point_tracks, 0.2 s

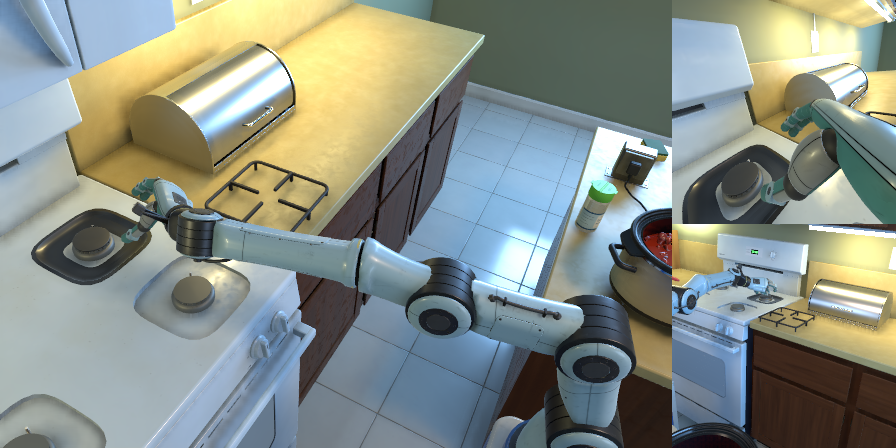R -423 -20 1130, -77 32 55, 5 -84 55, 93, tips 18 1 148, 28 112 149, 7 111 149, -12 48 78, -25 46 71. Camera 838, 6 -75 -66
0: (168.4, 193.5, 1.064)
1: (127.5, 236.1, 1.099)
2: (140.9, 191.8, 1.161)
3: (0.018, 0.001, 0.148)
4: (0.028, 0.112, 0.149)
5: (0.007, 0.111, 0.149)
6: (-0.012, 0.048, 0.078)
7: (-0.025, 0.046, 0.071)

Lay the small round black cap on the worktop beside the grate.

0: (143.8, 204.4, 1.060)
1: (98.5, 244.0, 1.089)
2: (121.0, 203.1, 1.161)
3: (0.018, 0.000, 0.148)
6: (-0.013, 0.048, 0.079)
7: (-0.025, 0.047, 0.071)
